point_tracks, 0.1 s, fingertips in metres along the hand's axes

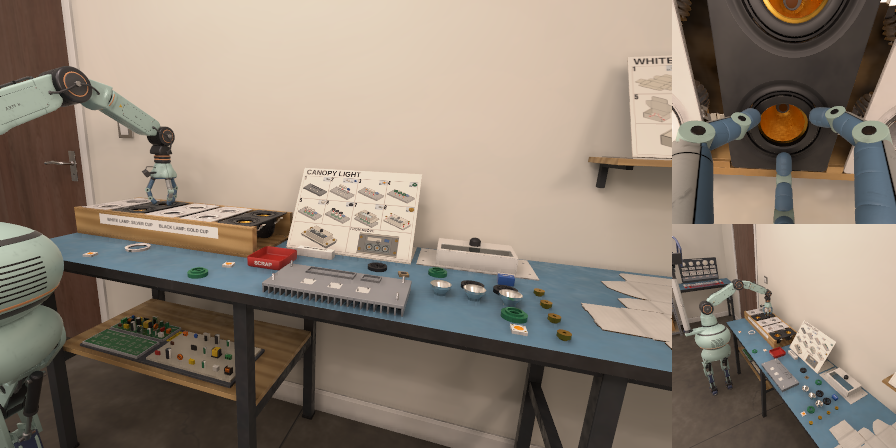R -683 -94 1401, -4 97 22, -72 -18 67, 57, tips 0 -35 147, 33 19 147, -32 19 147. Base. Camera 1150, 3 -97 -22
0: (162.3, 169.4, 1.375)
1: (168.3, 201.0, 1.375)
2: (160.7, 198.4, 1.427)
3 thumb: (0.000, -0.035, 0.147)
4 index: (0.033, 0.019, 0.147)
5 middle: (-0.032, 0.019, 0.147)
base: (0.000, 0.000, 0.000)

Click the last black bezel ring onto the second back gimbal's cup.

0: (162.4, 170.3, 1.376)
1: (167.5, 201.5, 1.382)
2: (161.6, 199.4, 1.423)
3 thumb: (0.000, -0.025, 0.144)
4 index: (0.019, 0.011, 0.143)
5 middle: (-0.020, 0.011, 0.143)
